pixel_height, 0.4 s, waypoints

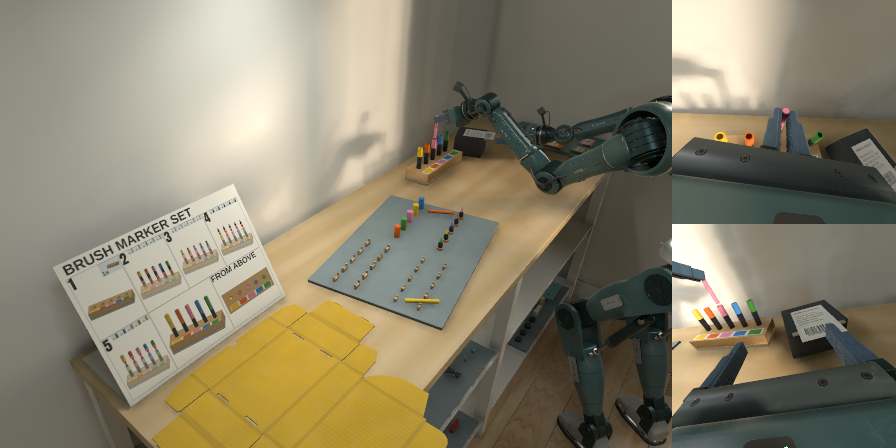R 613 687 1720, -87 18 45, 46 0 89, 110. L 357 597 1648, -55 47 69, 78 -1 63, 9. Base. Camera 795, 0 53 85, 100 0 0

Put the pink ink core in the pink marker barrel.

R501134108 L438121187500500500491 B500500500
